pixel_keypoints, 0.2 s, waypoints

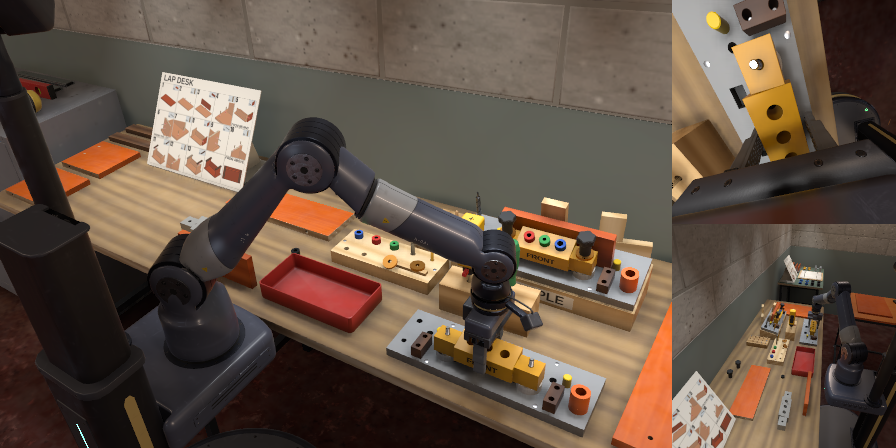R 276 238 1130, 9 83 55, -57 50 -65, 57. Base. Camera 899, -9 -83 -55

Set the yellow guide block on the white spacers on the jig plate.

R652619501659672502640714499 B500500500
